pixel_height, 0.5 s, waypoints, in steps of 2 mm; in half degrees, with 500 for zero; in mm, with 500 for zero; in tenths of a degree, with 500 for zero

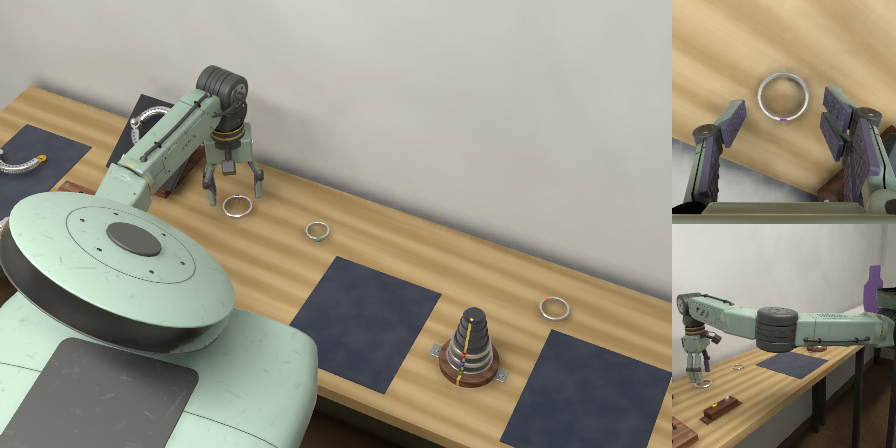R -219 1378 1436, 0 100 0, -100 0 -7, 74. Base. Camera 2246, -1 72 70, 100 2 0

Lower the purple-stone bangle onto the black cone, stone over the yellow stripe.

R236200420 B500500500
